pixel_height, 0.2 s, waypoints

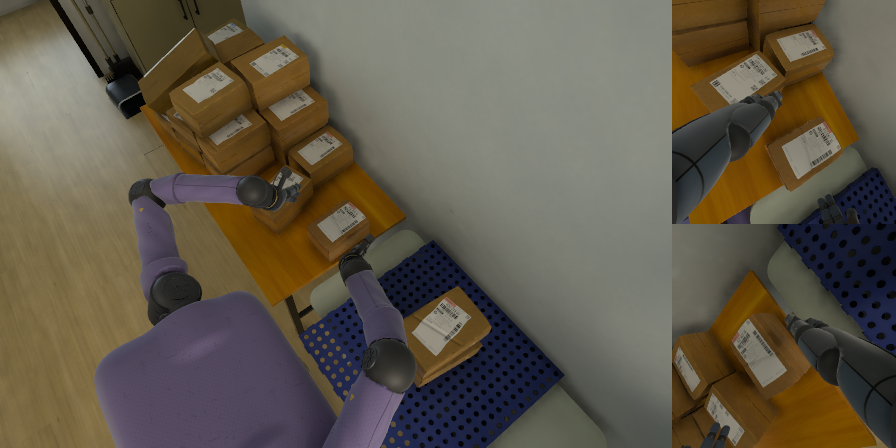R -29 1049 569, -55 21 81, 43 90 6, 26, tips 51 88 63, 26 130 84, 7 130 84. L -116 1000 643, 78 60 -17, 33 -62 -71, 26, tips 51 -88 63, 26 -129 84, 7 -129 84. Camera 1198, -3 86 51, 100 4 0

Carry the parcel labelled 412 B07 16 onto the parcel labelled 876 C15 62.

R338237140498500500499t500500500i500499501m500499501 L304205193500499501499t500500500
